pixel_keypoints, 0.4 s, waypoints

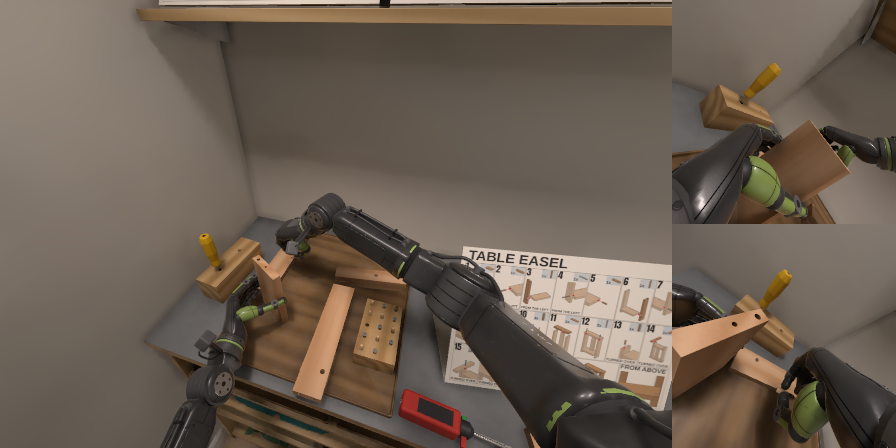R -114 84 735, 1 71 71, -86 -36 37, 0, tips 17 36 106, 19 54 108, 7 44 67, -10 41 59, -22 40 54. L -163 158 659, 72 -42 55, 69 45 -56, 86, tips 14 3 125, 21 -98 126, 3 -97 126, -13 -97 122, -28 -96 106. Base. Head -13 38. Camera 634, 0 -79 -61

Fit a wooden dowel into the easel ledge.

R449465433443535389435526396t500502499i500498499m500500501r500500500l501501500 L386640499443612506422579493t501468501i500517502m501509500r500506501l500500500 B500500500
